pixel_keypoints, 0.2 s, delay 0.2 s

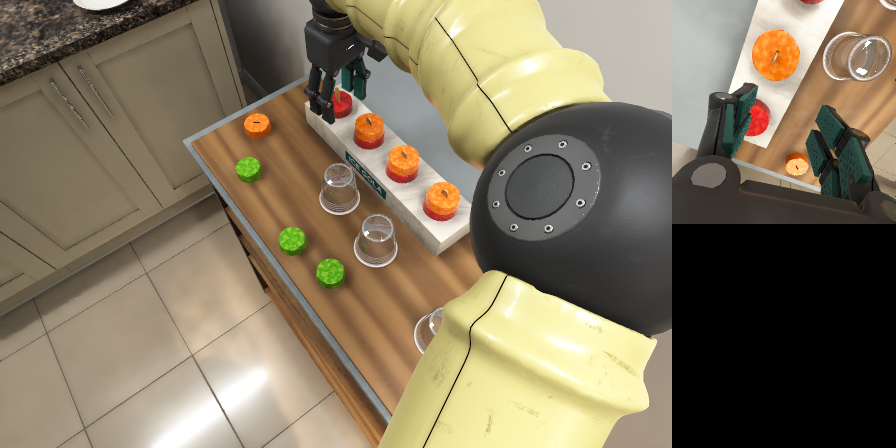R 4 -218 742, 3 49 87, -70 63 -33, 65. Camera 1566, -3 -49 -87

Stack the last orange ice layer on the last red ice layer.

R427217563448280560430328548
